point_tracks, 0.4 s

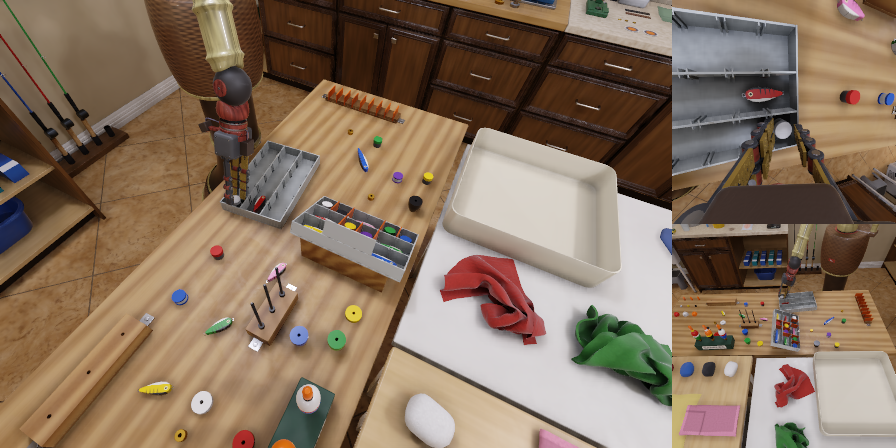R -274 -81 863, -16 81 57, -31 50 -81, 32. Base. Camera 707, 5 -59 -81
0: (233.0, 151.7, 0.795)
1: (239.0, 189.2, 0.884)
2: (228.1, 197.4, 0.842)
base: (0.000, 0.000, 0.000)

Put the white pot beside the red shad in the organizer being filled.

0: (231.9, 147.8, 0.784)
1: (238.2, 186.1, 0.873)
2: (227.1, 194.3, 0.831)
